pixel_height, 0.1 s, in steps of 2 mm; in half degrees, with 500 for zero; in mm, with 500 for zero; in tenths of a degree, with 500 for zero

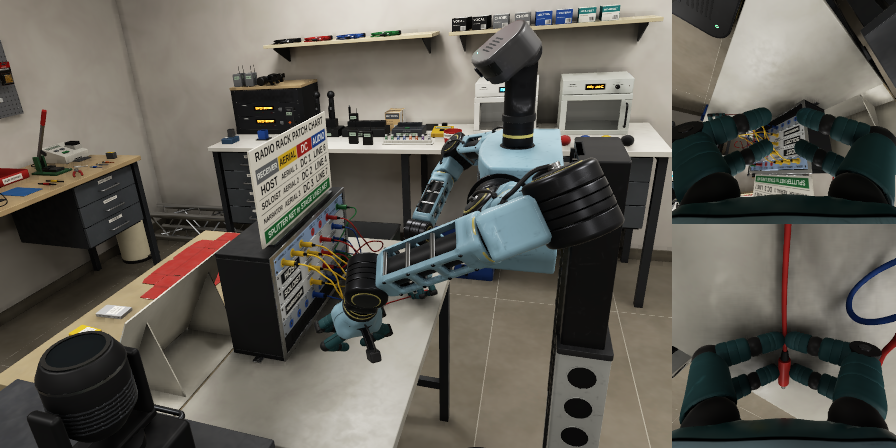R 180 815 1325, -3 100 -1, -42 0 91, 0, tips 19 -7 109, 19 8 109, -19 13 108, -19 -12 108. L -20 562 789, -16 84 52, -96 -1 -29, 21, tips 19 18 109, 19 -19 109, -19 -19 109, -19 19 109. Base. Camera 1607, -3 38 92, 100 8 0

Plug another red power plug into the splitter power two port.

R417297396500500500500t500505496i500491494m500492495r500507495 L349338522500500500499t500500500i500500500m500501500r500500500 B500500500
